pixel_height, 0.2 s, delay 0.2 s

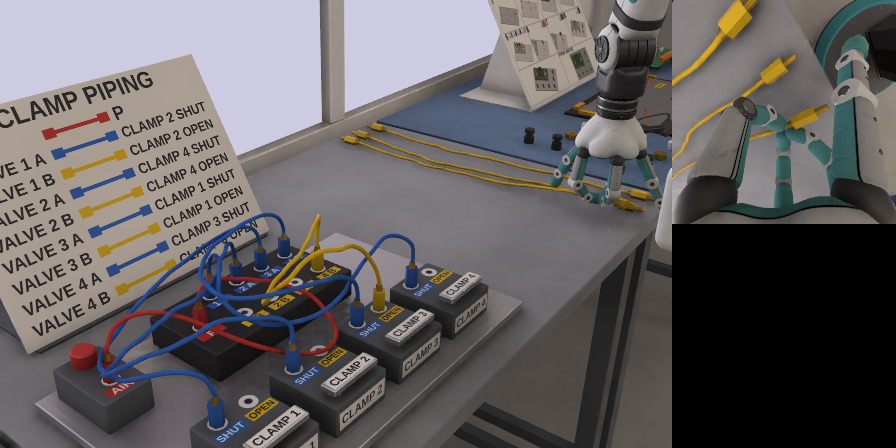R 427 531 1131, 0 100 0, -64 0 -77, 2, tips 0 -9 133, 95 -31 143, 5 8 132, -6 7 133, -93 -31 143. Base. Camera 558, 0 45 89, 100 1 0

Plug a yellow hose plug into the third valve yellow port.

R600200030500500500498t500506495i505499497m497495496r504496496l504502502 B500500500
